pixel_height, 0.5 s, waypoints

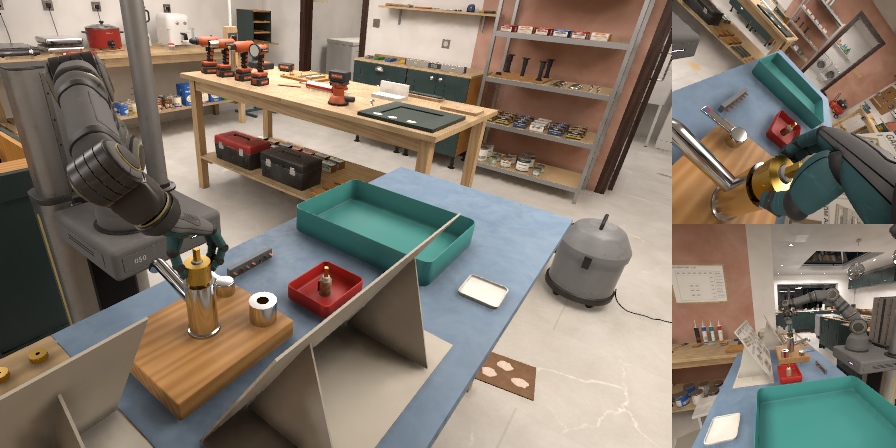R -197 392 559, -1 100 0, 74 0 68, 32, tips 13 18 104, 20 63 105, 5 63 104. Base. Camera 560, 3 47 88, 100 -6 0

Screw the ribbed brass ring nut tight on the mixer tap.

R197266169499637500484t505541481i498477493m499479492 B500500500
